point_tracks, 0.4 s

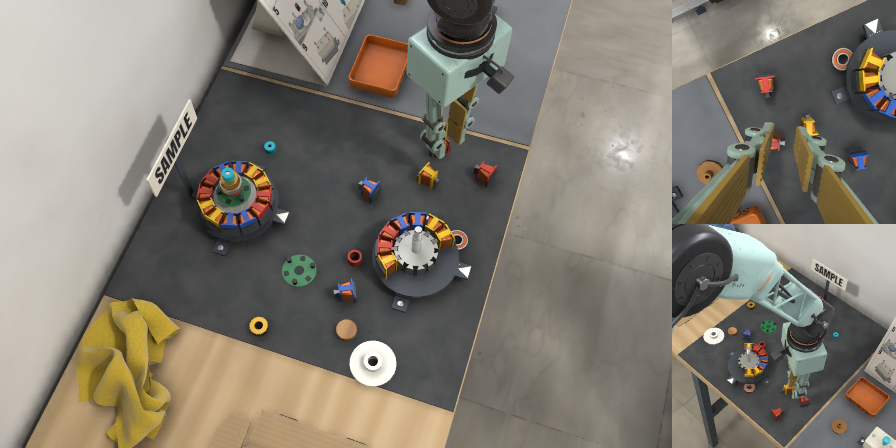R 176 -140 1227, 5 47 88, -78 57 -26, 30. Camera 1131, -5 -45 -89
0: (451.8, 88.2, 1.121)
1: (456.8, 126.7, 1.233)
2: (433.7, 143.5, 1.221)

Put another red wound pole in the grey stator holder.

0: (450.3, 84.4, 1.144)
1: (455.2, 121.0, 1.257)
2: (433.0, 138.2, 1.245)
